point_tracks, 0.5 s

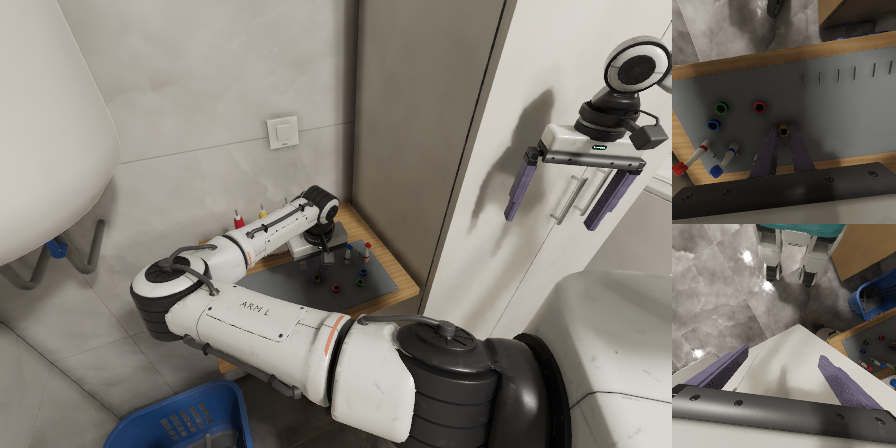R 397 -12 577, 0 77 64, -98 -13 16, 128. L -51 132 800, -7 65 75, -91 27 -31, 20. Base. Camera 631, 0 -77 -64
0: (581.5, 157.9, 0.501)
1: (593.4, 221.4, 0.565)
2: (506.5, 211.4, 0.589)
10: (316.3, 246.3, 0.709)
11: (308.0, 276.7, 0.794)
12: (322.5, 271.8, 0.806)
base: (0.000, 0.000, 0.000)

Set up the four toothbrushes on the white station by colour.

0: (581.6, 157.9, 0.500)
1: (593.5, 221.4, 0.565)
2: (506.5, 211.4, 0.589)
10: (302.2, 208.9, 0.666)
11: (296.5, 244.7, 0.751)
12: (309.0, 240.9, 0.761)
